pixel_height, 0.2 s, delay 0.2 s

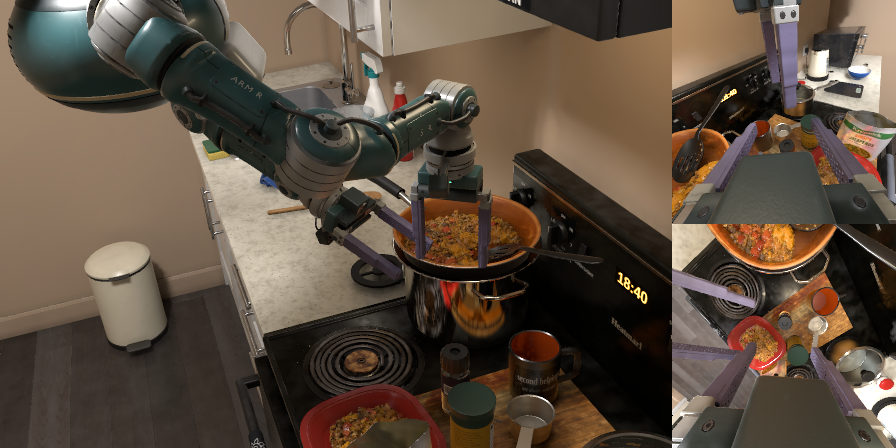R 112 581 891, 0 100 0, 92 0 -39, 80. L 53 609 937, 73 37 -57, -61 0 -79, 80. Camera 901, -5 50 86, 100 9 0

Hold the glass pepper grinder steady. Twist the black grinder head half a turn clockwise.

R451276279 L409277251
